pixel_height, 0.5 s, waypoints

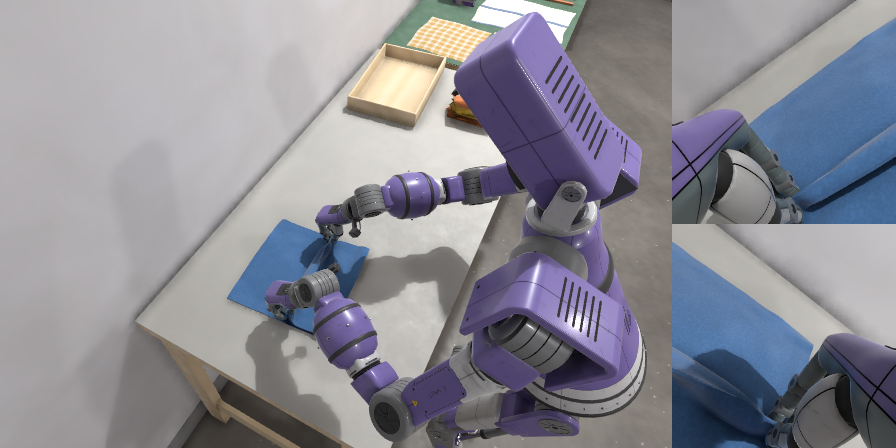R -22 1060 801, 0 100 0, -90 0 44, 0, tips 15 36 125, 21 50 126, 3 50 125, -12 47 121. L -128 1061 581, 0 100 0, 90 0 -44, 0, tips 16 -35 125, 21 -51 126, 4 -50 126, -12 -47 122. Base. Camera 1091, 0 78 63, 100 0 0

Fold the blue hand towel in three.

R334240028500500500500t507545474i497472484m503486492r500501500 L291310027500501501499t507454473i497527485m501516491r500499500 B500500500
